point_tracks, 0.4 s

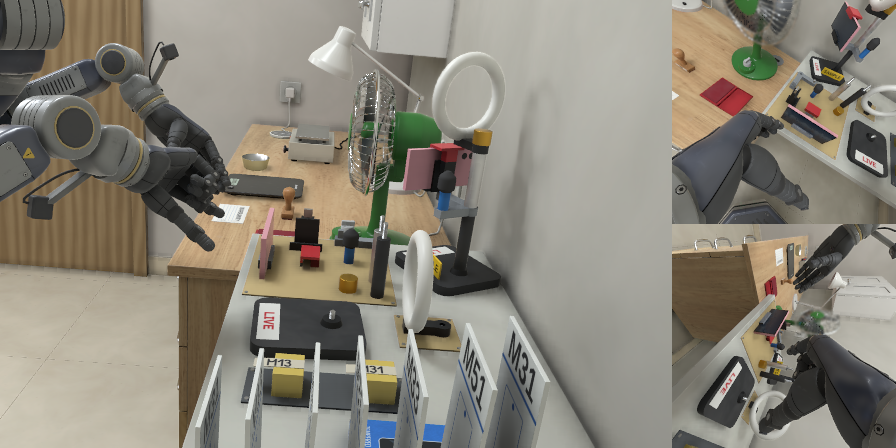R -163 2 816, 70 65 29, -6 -36 93, 72, tips 15 -12 123, 15 106 124, 6 44 74, -10 40 66, -21 39 60. L -239 -85 1065, 25 87 -43, -66 -17 -73, 96, tips 15 12 123, 21 -106 124, 4 -106 125, -13 -107 122, -28 -104 102. Camera 453, 9 -93 -35
0: (138.6, 163.3, 0.780)
1: (206.5, 237.9, 0.773)
2: (215.4, 212.9, 0.858)
3: (0.015, -0.012, 0.123)
4: (0.015, 0.106, 0.124)
5: (0.006, 0.044, 0.074)
6: (-0.010, 0.040, 0.066)
7: (-0.021, 0.039, 0.060)
10: (186.0, 117.8, 1.116)
11: (166.9, 165.5, 1.022)
12: (222.8, 180.9, 1.107)
13: (0.015, 0.012, 0.123)
14: (0.021, -0.106, 0.124)
15: (0.004, -0.106, 0.125)
16: (-0.013, -0.107, 0.122)
17: (-0.028, -0.104, 0.102)

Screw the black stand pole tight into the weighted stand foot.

0: (138.6, 163.2, 0.781)
1: (206.5, 237.9, 0.773)
2: (215.4, 212.9, 0.858)
4: (0.016, 0.106, 0.124)
5: (0.006, 0.044, 0.075)
10: (186.1, 117.8, 1.116)
11: (173.2, 167.2, 1.031)
12: (217.4, 179.4, 1.098)
14: (0.016, -0.106, 0.124)
15: (0.005, -0.045, 0.084)
16: (-0.011, -0.042, 0.086)
17: (-0.022, -0.046, 0.091)
